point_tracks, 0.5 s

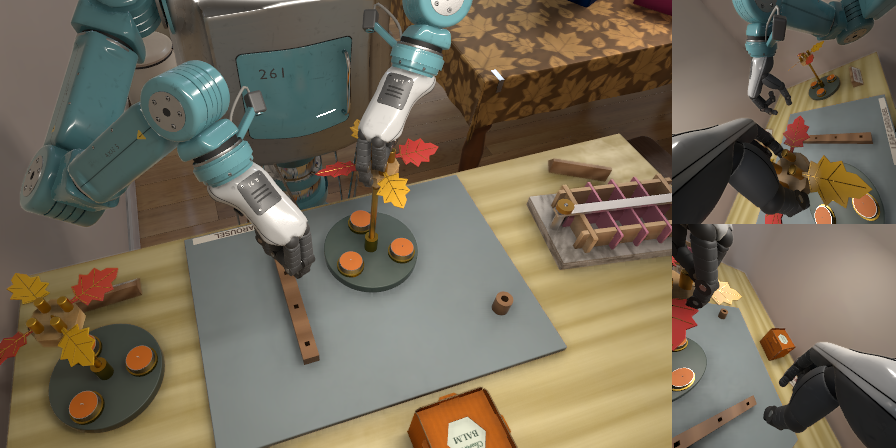R -65 43 619, 0 62 78, 73 54 -43, 20, tips 15 22 125, 16 71 125, 6 44 74. L 58 -81 689, 0 62 79, 46 -70 55, 34, tips 16 -11 125, 16 -75 125, 7 -45 62. Base. Camera 715, -1 -62 -78
0: (273.0, 193.2, 0.525)
1: (271.8, 248.4, 0.627)
2: (293.7, 266.7, 0.610)
3: (0.015, 0.022, 0.125)
4: (0.016, 0.071, 0.125)
5: (0.006, 0.044, 0.074)
10: (383.3, 93.9, 0.595)
11: (384.5, 152.7, 0.704)
12: (368.3, 177.5, 0.674)
13: (0.016, -0.011, 0.125)
14: (0.016, -0.075, 0.125)
15: (0.007, -0.045, 0.062)
base: (0.000, 0.000, 0.000)

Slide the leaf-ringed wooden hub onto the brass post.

0: (273.2, 193.5, 0.525)
1: (272.0, 248.7, 0.627)
2: (293.8, 266.9, 0.610)
3: (0.015, 0.022, 0.124)
4: (0.015, 0.072, 0.125)
5: (0.006, 0.043, 0.074)
10: (382.3, 99.7, 0.599)
11: (381.4, 160.6, 0.704)
12: (370.0, 178.5, 0.683)
13: (0.018, -0.034, 0.122)
14: (0.017, -0.054, 0.120)
